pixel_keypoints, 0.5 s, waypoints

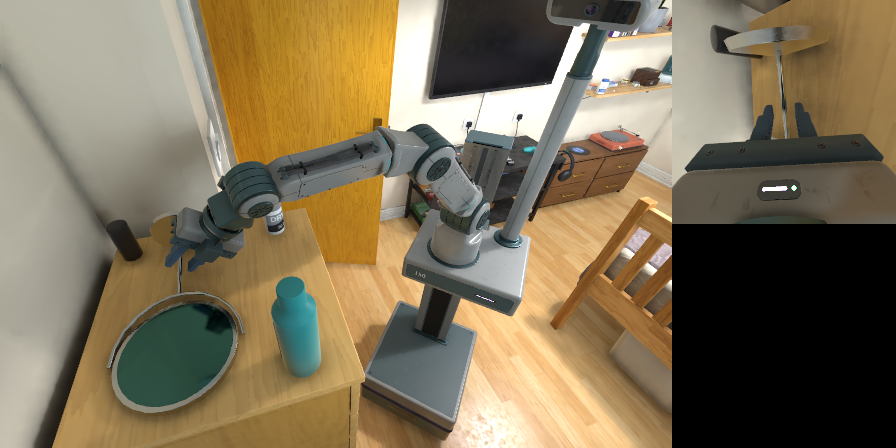R -285 70 602, -70 55 46, 68 30 67, 30. Camera 481, -2 -76 -64

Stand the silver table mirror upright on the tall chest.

R376509513329556512356564511
